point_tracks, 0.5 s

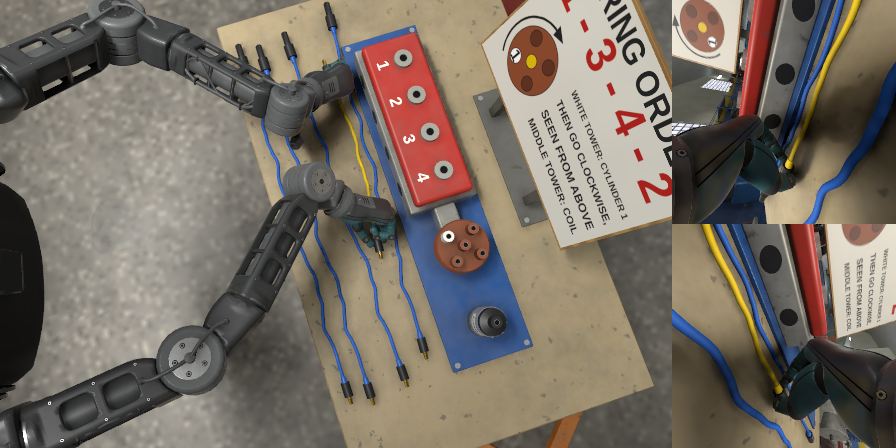R 84 32 1099, 17 72 67, 96 -26 3, 4, tips 15 33 124, 17 60 125, 6 44 73, -10 40 65. L -13 -316 1151, -15 -50 85, -97 23 -3, 6, tips 15 -32 125, 16 -62 126, 6 -44 74, -10 -40 66. Base. Camera 1956, 0 -15 -99
0: (368.6, 194.0, 1.019)
1: (370.6, 240.4, 1.099)
2: (382.0, 237.3, 1.100)
3: (0.015, 0.033, 0.124)
4: (0.017, 0.060, 0.125)
5: (0.006, 0.044, 0.073)
6: (-0.010, 0.040, 0.065)
10: (337.4, 91.5, 1.049)
11: (322.8, 76.1, 1.151)
12: (334.8, 73.3, 1.152)
13: (0.015, -0.032, 0.125)
14: (0.016, -0.062, 0.126)
15: (0.006, -0.044, 0.074)
16: (-0.010, -0.040, 0.066)
base: (0.000, 0.000, 0.000)

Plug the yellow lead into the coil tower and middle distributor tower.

0: (368.5, 194.0, 1.019)
1: (371.5, 240.0, 1.099)
2: (381.0, 237.4, 1.099)
3: (0.022, 0.060, 0.112)
4: (0.020, 0.035, 0.113)
5: (0.006, 0.044, 0.067)
6: (-0.010, 0.041, 0.060)
10: (337.3, 91.6, 1.049)
11: (324.2, 75.8, 1.151)
12: (333.3, 73.7, 1.152)
13: (0.018, -0.060, 0.113)
14: (0.021, -0.034, 0.113)
15: (0.006, -0.044, 0.069)
16: (-0.010, -0.041, 0.061)
